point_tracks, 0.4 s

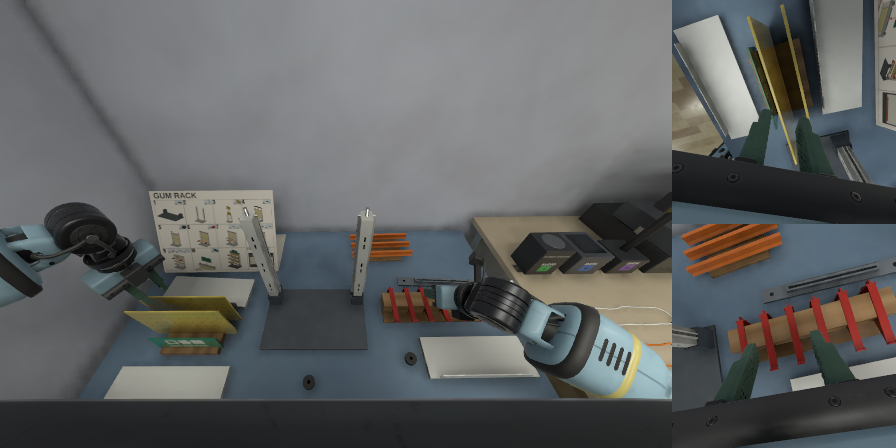R 272 181 582, -2 22 98, 100 5 1, 56. L -420 157 516, 1 72 69, 48 -61 63, 28. Base. Head 0 43. Camera 708, 0 -73 -69
0: (467.3, 297.5, 0.465)
1: (425.1, 291.9, 0.582)
2: (454.0, 293.1, 0.583)
10: (117.3, 259.3, 0.433)
11: (162.8, 283.0, 0.531)
12: (142.2, 299.6, 0.501)
base: (0.000, 0.000, 0.000)
head: (-0.001, 0.758)

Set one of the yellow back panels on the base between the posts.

0: (467.2, 297.5, 0.465)
1: (425.1, 291.8, 0.582)
2: (454.0, 293.0, 0.583)
10: (117.2, 269.4, 0.438)
11: (160.5, 288.8, 0.540)
12: (144.7, 307.7, 0.507)
